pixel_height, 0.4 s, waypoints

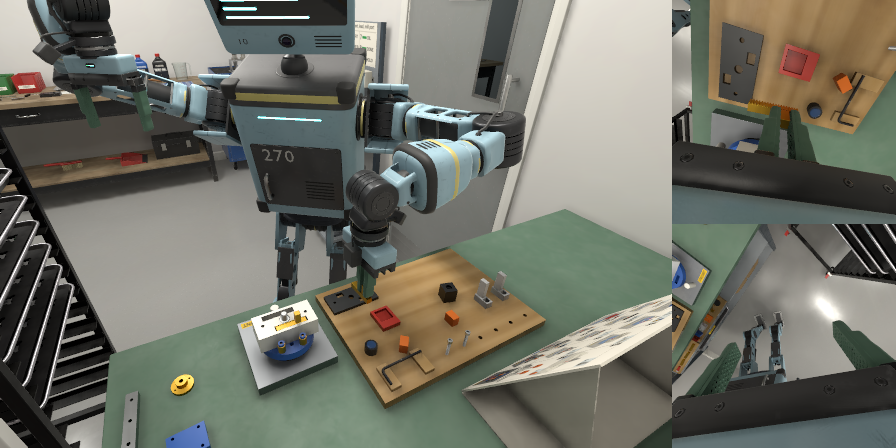R -428 193 693, 0 100 0, -98 0 19, 110. L 57 479 527, -1 100 -1, 49 0 -87, 10. Base. Camera 603, 0 53 85, 100 0 0

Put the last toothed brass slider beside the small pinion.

R119122410 L339285139499549499490 B500500500
